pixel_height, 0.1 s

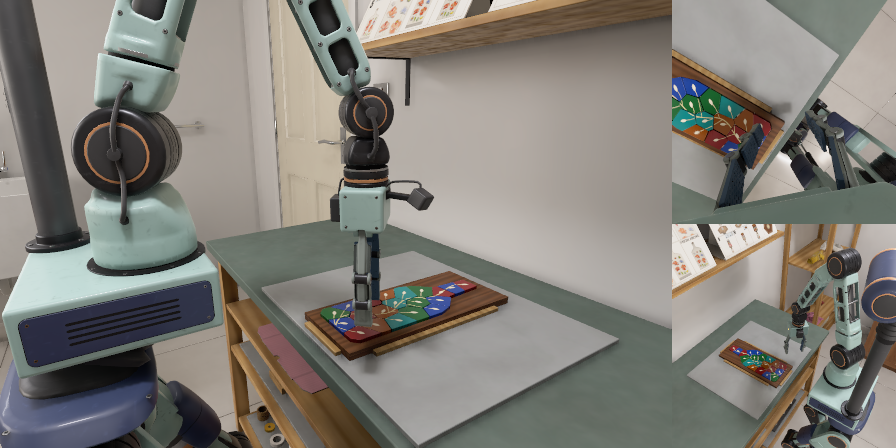R 42 291 591, 1 100 1, -23 1 -97, 75. Base. Camera 419, -1 27 96, 100 3 0

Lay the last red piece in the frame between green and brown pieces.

R368302126499492501500 B500500500
